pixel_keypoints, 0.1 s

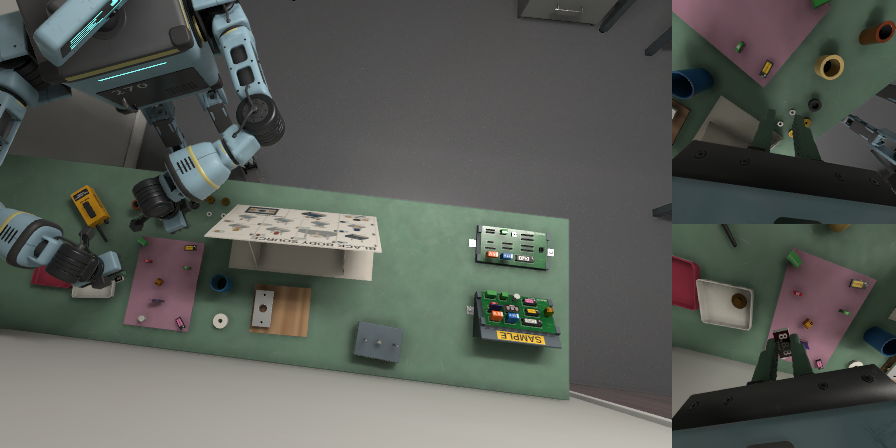R -587 134 1143, -1 23 97, 92 -39 10, 18. L -423 -15 1191, 0 22 98, -38 -90 21, 25. Base. Camera 1302, 0 -23 -97

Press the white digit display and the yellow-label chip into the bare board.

R237571463260580468268578466 L332492519347496517350518517 B500500500
